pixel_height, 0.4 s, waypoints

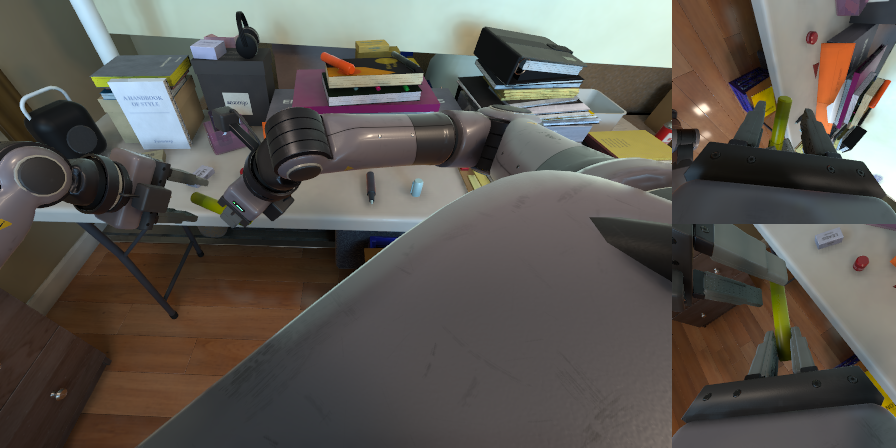R -158 337 338, -57 77 29, 45 0 89, 22. L -235 327 360, 33 71 62, 33 -70 63, 50. Camera 488, 0 73 68, 100 0 0

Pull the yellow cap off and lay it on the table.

R236211152500500500479 L206198138500500500500
